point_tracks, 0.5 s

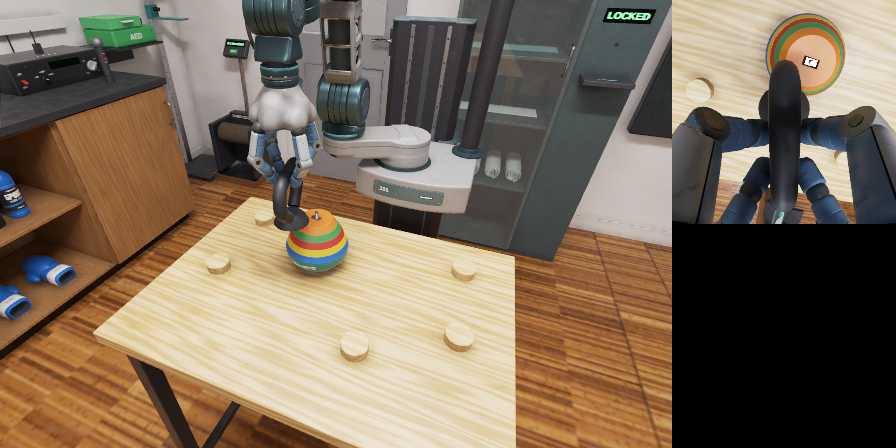R -89 -93 662, -1 82 58, 59 47 -66, 30, tips 0 -24 156, 26 0 156, 0 25 156, -24 0 156. Base. Camera 558, 0 -82 -58
0: (281.7, 107.3, 0.593)
1: (280.1, 167.6, 0.678)
2: (293.8, 177.8, 0.646)
3: (0.000, -0.024, 0.156)
4: (0.026, 0.000, 0.156)
5: (0.000, 0.025, 0.156)
6: (-0.024, 0.000, 0.156)
base: (0.000, 0.000, 0.000)

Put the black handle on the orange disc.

0: (306.8, 96.6, 0.626)
1: (301.9, 157.6, 0.703)
2: (316.5, 162.1, 0.687)
3: (0.000, -0.001, 0.144)
4: (-0.009, 0.000, 0.135)
5: (0.000, -0.009, 0.134)
6: (0.010, 0.000, 0.134)
